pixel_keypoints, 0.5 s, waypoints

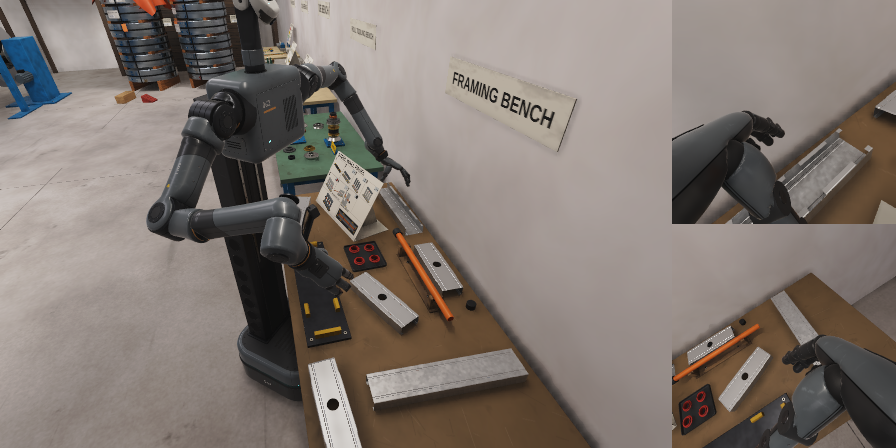R -16 102 858, 1 7 100, 76 65 -5, 96, tips 17 -13 122, 29 106 123, 6 107 125, -18 107 121. L 284 -193 1670, 3 96 29, -100 1 5, 96, tips 17 20 118, 30 -110 121, 6 -112 122, -19 -112 118. Base. Camera 984, -3 -82 -57

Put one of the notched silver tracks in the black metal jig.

R491564500475537500510582500t500500500i500500500m500500500r500500500 L560423559548459547569457563t500498501i500499500m500500500r500500500
